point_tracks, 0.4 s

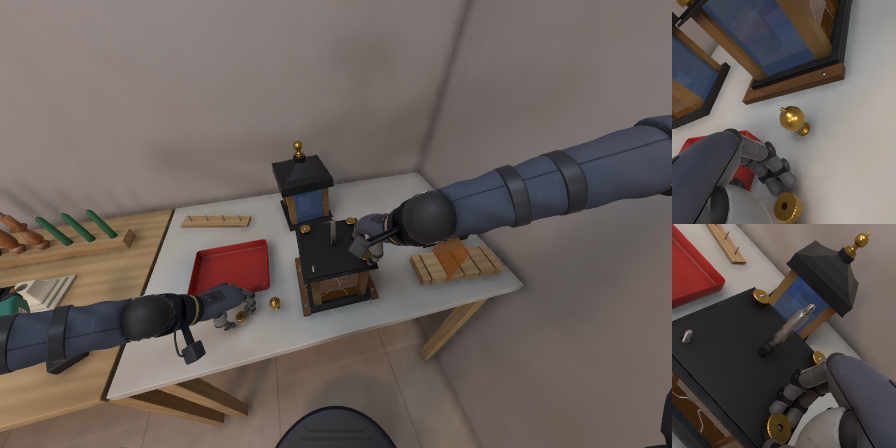R 69 70 510, 1 71 70, -46 -62 63, 18, tips 15 31 124, 23 65 125, 6 63 125, -10 43 56, -22 41 51. L -242 236 579, 2 68 74, -63 58 -52, 34, tips 15 -22 124, 24 -71 125, 6 -71 125, -10 -40 66, -21 -39 59. Base. Head 0 45. Camera 591, 0 -71 -70
0: (371.3, 214.9, 0.426)
1: (370.5, 260.4, 0.498)
2: (361.3, 248.5, 0.522)
3: (0.015, 0.031, 0.124)
4: (0.023, 0.065, 0.125)
5: (0.006, 0.063, 0.125)
6: (-0.010, 0.043, 0.056)
7: (-0.022, 0.041, 0.051)
10: (221.4, 294.9, 0.490)
11: (230.5, 324.4, 0.565)
12: (248.4, 307.6, 0.593)
13: (0.015, -0.022, 0.124)
14: (0.024, -0.071, 0.125)
15: (0.006, -0.071, 0.125)
16: (-0.010, -0.040, 0.066)
17: (-0.021, -0.039, 0.059)
base: (0.000, 0.000, 0.000)
head: (0.001, 0.782)

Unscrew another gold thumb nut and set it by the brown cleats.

0: (370.9, 214.7, 0.427)
1: (370.0, 256.4, 0.507)
2: (360.7, 251.8, 0.516)
3: (0.015, 0.043, 0.121)
4: (0.023, 0.059, 0.124)
5: (0.007, 0.060, 0.124)
7: (-0.021, 0.041, 0.051)
10: (220.9, 295.6, 0.492)
11: (229.8, 325.4, 0.566)
12: (248.4, 307.9, 0.595)
13: (0.015, -0.020, 0.125)
17: (-0.022, -0.039, 0.059)
head: (0.002, 0.783)
